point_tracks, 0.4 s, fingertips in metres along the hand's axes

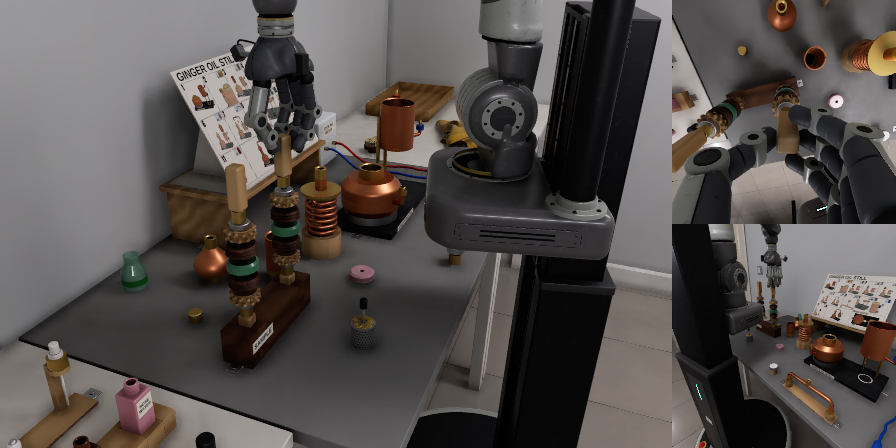R -96 -148 1066, 0 90 43, 65 -33 69, 20, tips 0 -18 175, 30 13 176, 0 25 179, -30 13 176. Base. Camera 1477, 0 -90 -44
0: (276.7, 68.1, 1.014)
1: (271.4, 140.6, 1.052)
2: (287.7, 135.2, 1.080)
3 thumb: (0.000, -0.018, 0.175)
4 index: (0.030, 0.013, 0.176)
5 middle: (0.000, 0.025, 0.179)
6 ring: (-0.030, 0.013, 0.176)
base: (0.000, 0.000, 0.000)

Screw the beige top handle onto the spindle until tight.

0: (276.3, 68.7, 1.015)
1: (268.3, 139.8, 1.059)
2: (289.5, 136.8, 1.075)
3 thumb: (0.000, -0.019, 0.175)
4 index: (0.030, 0.015, 0.176)
5 middle: (0.000, 0.026, 0.179)
6 ring: (-0.030, 0.014, 0.176)
base: (0.000, 0.000, 0.001)
